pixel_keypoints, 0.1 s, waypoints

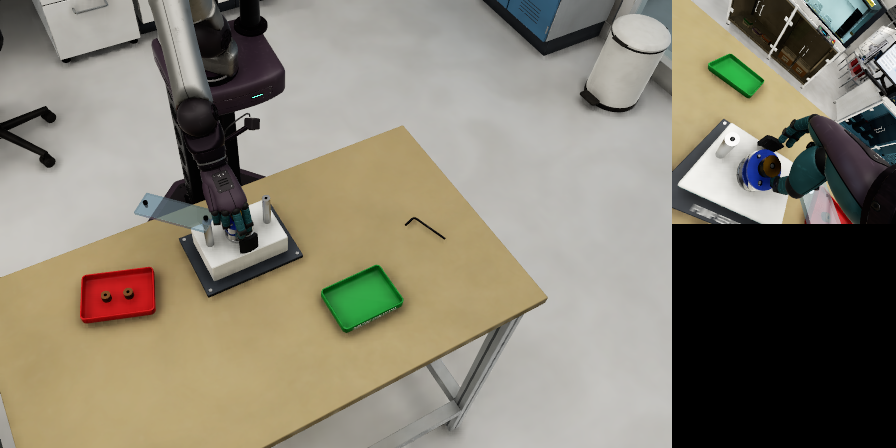R -209 -7 1385, -6 59 80, 49 72 -50, 51, tips 11 14 124, 24 79 125, 6 80 126, -10 40 66, -21 39 60. Base. Camera 1255, 5 -60 -80

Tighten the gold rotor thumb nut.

R403428509399467508414502509t505499500i500501500m500500500r500500500l500500500 B500500501
